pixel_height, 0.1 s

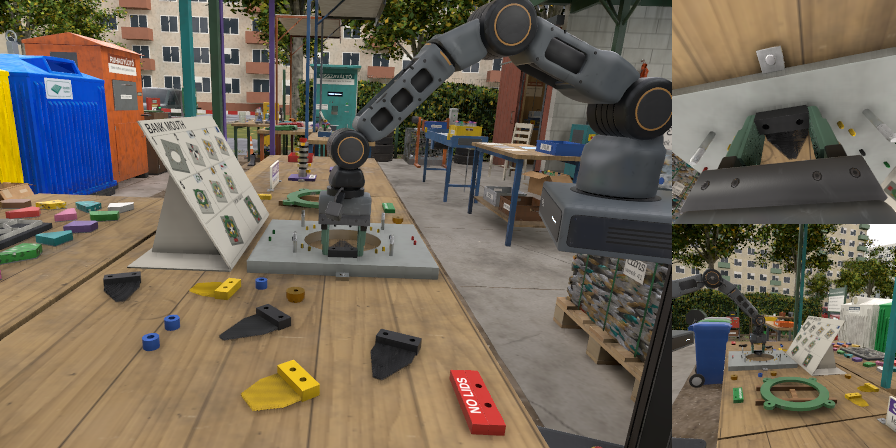R 22 262 806, -1 100 1, -100 -1 1, 55. Base. Camera 302, 1 26 97, 100 -3 0

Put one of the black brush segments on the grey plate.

R342246038500500500491
